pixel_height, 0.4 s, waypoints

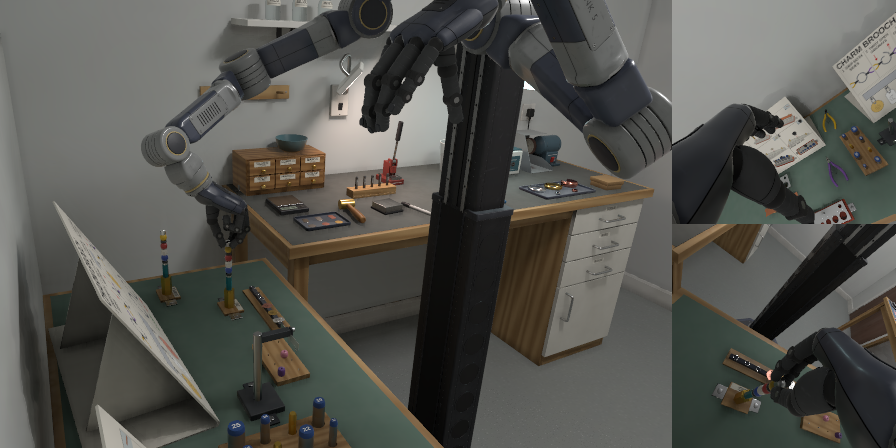R -204 454 1050, 0 100 0, 92 0 39, 4, tips 15 37 125, 24 55 126, 6 56 126, -10 41 60, -21 40 54. L 94 104 616, 0 100 0, 88 0 47, 96, tips 15 12 123, 21 -106 124, 4 -106 125, -13 -107 122, -28 -104 102. Base. Camera 617, 2 36 93, 100 -5 0

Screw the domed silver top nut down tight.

R227239162499598500496t501508497i499497499m500495498r500501498l500501498 L413114514500500500500 B500500500
